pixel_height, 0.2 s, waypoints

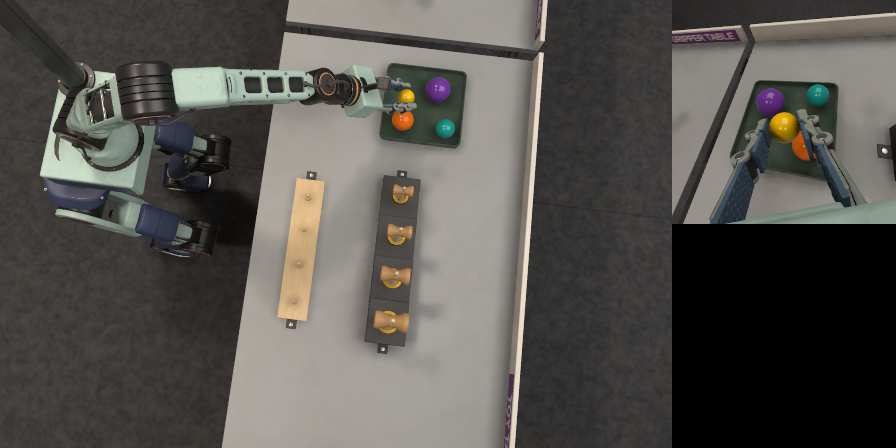R 152 1372 538, 70 69 20, 26 1 -97, 36. Base. Camera 1499, 0 98 17, 100 0 0

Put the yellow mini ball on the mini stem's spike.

R404112153500502500464 B500500500
